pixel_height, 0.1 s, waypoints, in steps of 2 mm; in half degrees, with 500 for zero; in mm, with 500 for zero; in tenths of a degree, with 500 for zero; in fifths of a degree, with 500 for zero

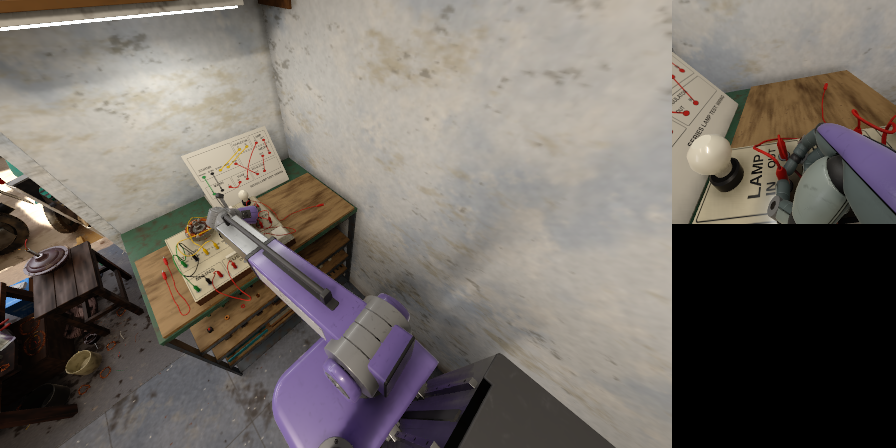R -401 754 714, -37 71 60, 91 16 37, 0, tips 18 37 104, 19 59 103, 7 32 74, -8 30 69, -17 31 60. Base. Head -42 50. Camera 1673, 0 76 65, 100 0 0

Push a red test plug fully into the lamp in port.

R248211459500500500504t499493501i499507502m500502507r500500505l500501507 B500500499
